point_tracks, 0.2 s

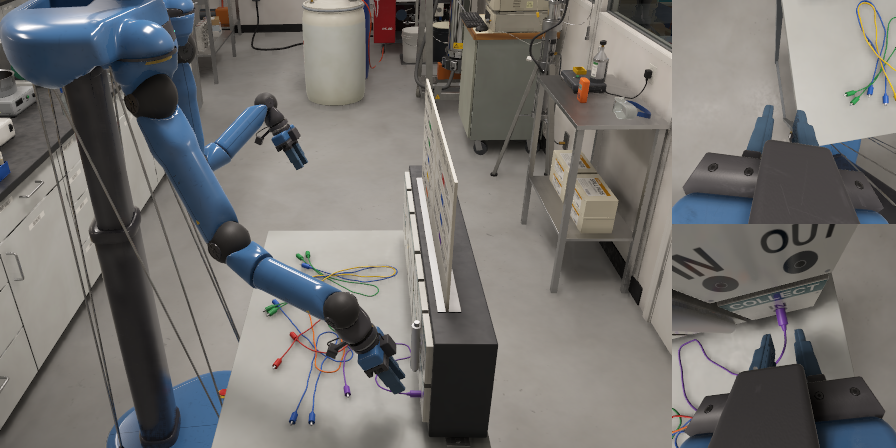R 134 343 1413, 55 75 38, -9 50 -86, 28. L -117 -202 2152, 49 83 27, -34 47 -82, 28. Base. Camera 1094, -3 -87 -49
0: (367.0, 343.1, 1.368)
1: (396.2, 372.6, 1.434)
2: (396.1, 388.2, 1.393)
10: (281.2, 130.9, 2.119)
11: (297.0, 165.1, 2.132)
12: (302.6, 159.4, 2.171)
base: (0.000, 0.000, 0.000)

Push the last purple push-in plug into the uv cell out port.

0: (352.6, 332.1, 1.382)
1: (380.0, 364.8, 1.446)
2: (375.3, 380.4, 1.407)
10: (281.2, 130.9, 2.120)
11: (297.0, 165.0, 2.132)
12: (302.5, 159.4, 2.171)
